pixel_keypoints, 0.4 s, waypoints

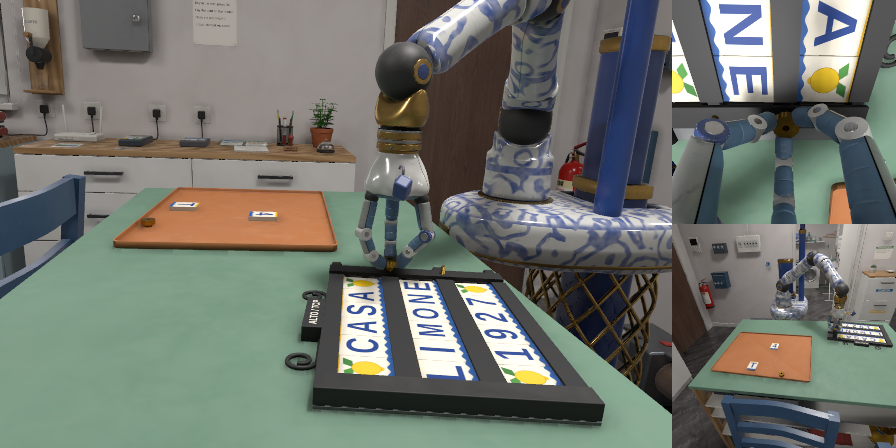R 78 47 733, -4 97 24, -85 -16 51, 17, tips 0 -16 144, 18 7 146, -12 7 145. Base. Camera 259, 4 -97 -24

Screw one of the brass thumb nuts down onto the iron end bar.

R558423500555557484548542515t501528482i459482467m531484474 B500500500
